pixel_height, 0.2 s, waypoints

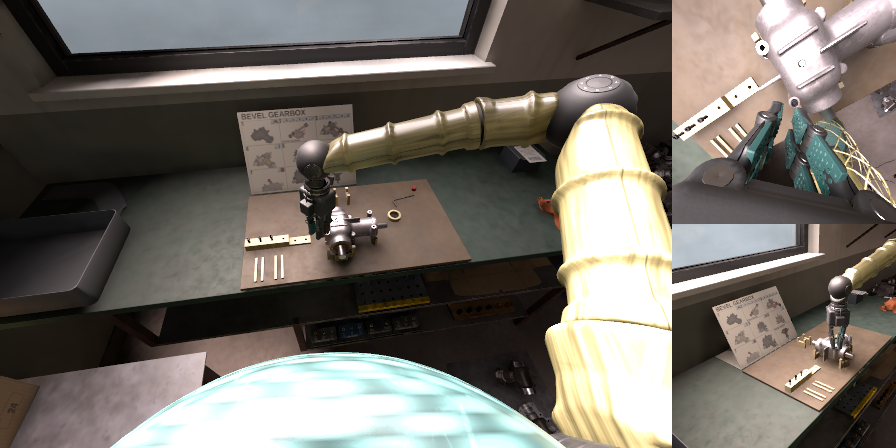R -47 592 503, -1 100 0, 76 1 -65, 15. Base. Head -2 49. Camera 735, 0 75 66, 100 0 0

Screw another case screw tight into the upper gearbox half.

R308226146500477499503 B500500500
